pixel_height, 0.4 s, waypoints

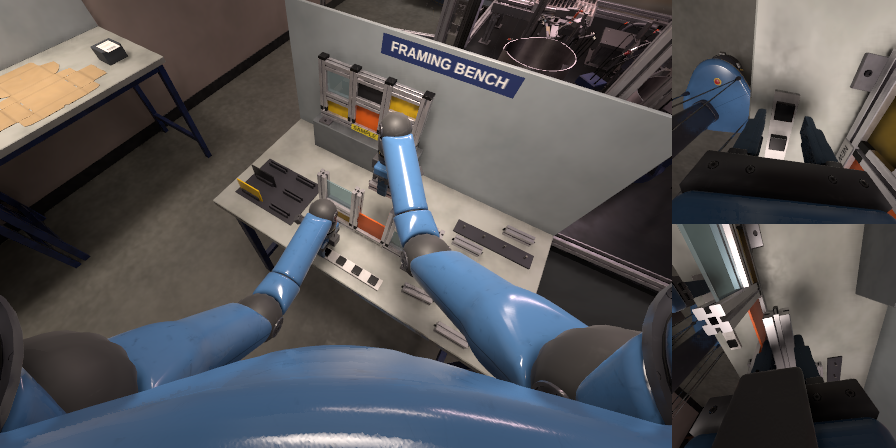R 152 682 527, 4 100 -3, 56 0 83, 29. L -35 857 406, 0 100 0, 55 0 84, 50. Base. Camera 909, 0 86 50, 100 0 0

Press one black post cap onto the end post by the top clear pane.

R384186228500500500490 L325249028499501500500 B500500500
